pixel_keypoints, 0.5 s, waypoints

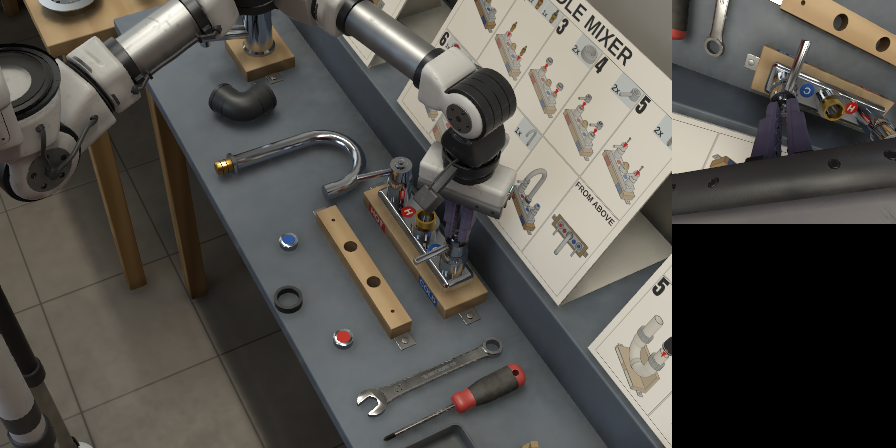R 160 6 1261, -1 64 77, -89 -36 29, 8. Base. Camera 1108, 0 -64 -77

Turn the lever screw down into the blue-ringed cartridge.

R631414500620514498621497502 B500500500
